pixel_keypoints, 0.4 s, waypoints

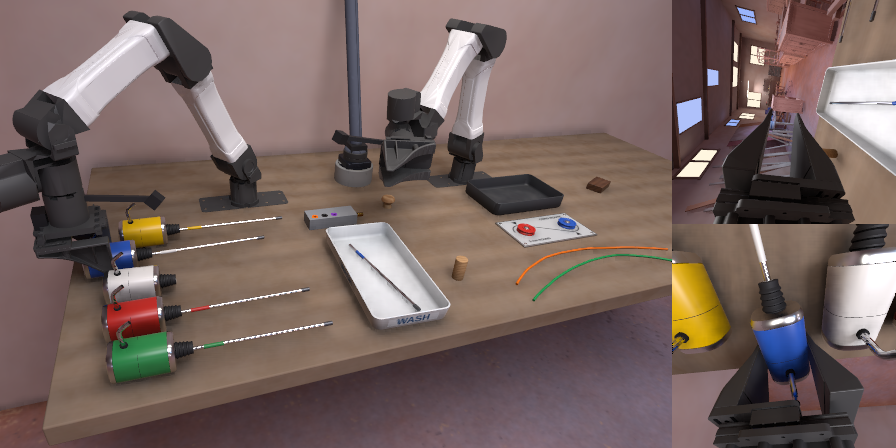R -392 63 798, -7 86 51, 41 49 -77, 51. L 96 -89 841, 3 59 -81, -6 81 59, 30. Camera 520, 7 -86 -51

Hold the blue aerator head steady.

R263467505275538510277578496 L544382500549444500553408500
